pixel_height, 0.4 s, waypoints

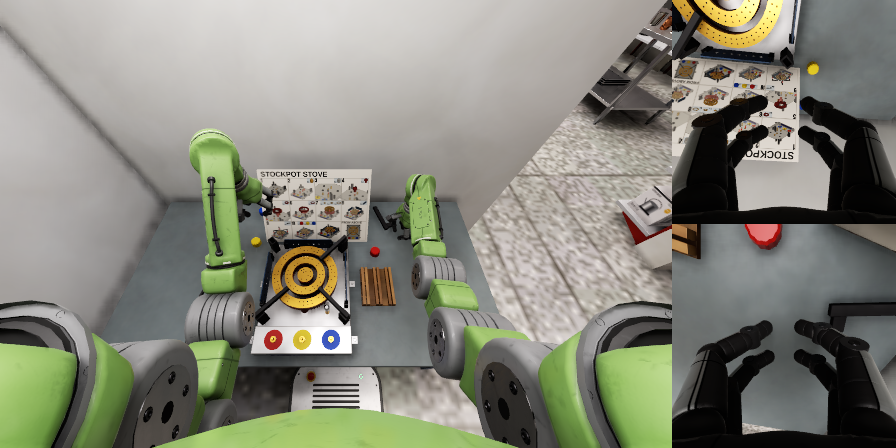R 259 774 498, 0 100 0, -33 0 95, 22, tips 18 -19 146, 18 19 147, -18 19 146, -18 -19 146. L -231 523 421, -2 96 27, -100 0 -7, 34, tips 18 25 147, 18 -25 147, -18 -25 146, -18 25 147. Base. Head 0 55. Camera 848, 0 82 57, 100 0 0

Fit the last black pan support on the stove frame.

R401231074500500500499t500500500i500500500m500500500r500500500 L255207325500500500501i500499499m500499500r500499499 B574500498
